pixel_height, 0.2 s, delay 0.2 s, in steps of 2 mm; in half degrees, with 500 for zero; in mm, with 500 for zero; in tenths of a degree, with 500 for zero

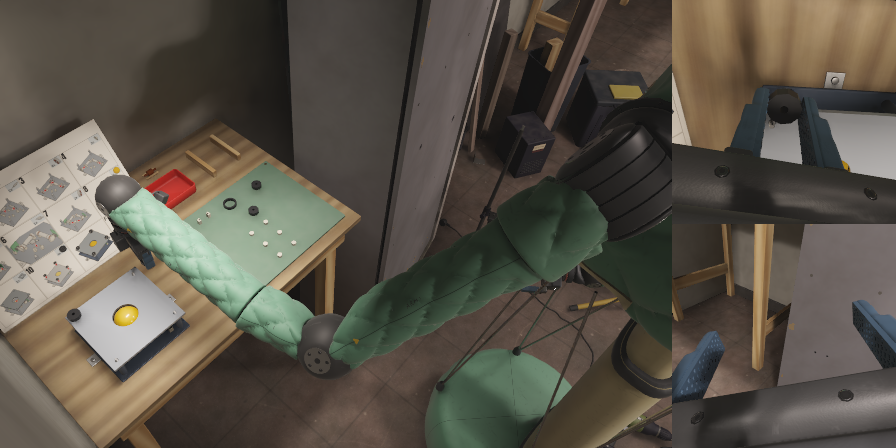R 548 1290 892, -97 14 17, 11 -34 93, 110. L -400 1027 717, 1 100 0, 64 0 -77, 26. Base. Camera 1983, 2 78 63, 100 -3 0

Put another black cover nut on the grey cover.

R515266346 L125267478500484500474 B500500500
